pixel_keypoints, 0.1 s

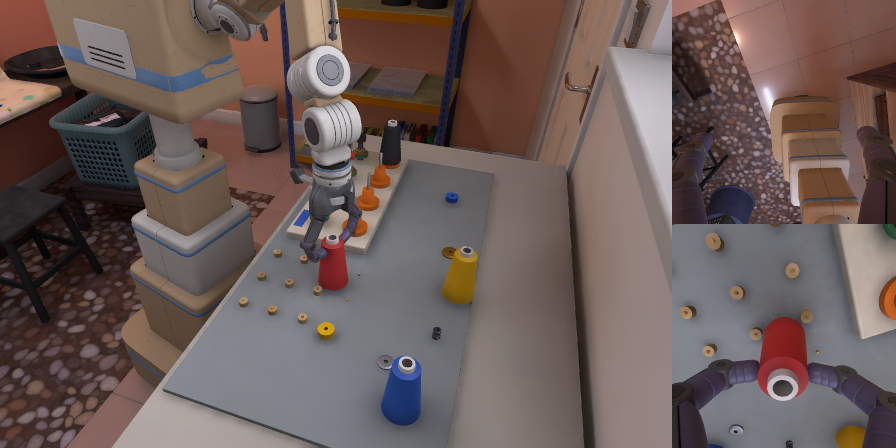R -6 46 825, 0 80 60, 67 -45 59, 35, tips 0 -27 130, 0 25 130. L -287 -620 1530, 0 80 60, 82 34 -46, 126, tips 0 75 146, 0 -74 147. Base. Camera 1480, 0 -80 -60

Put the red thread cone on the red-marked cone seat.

R499438494492534499507518489t500505498i500492497 L407155500 B500500500
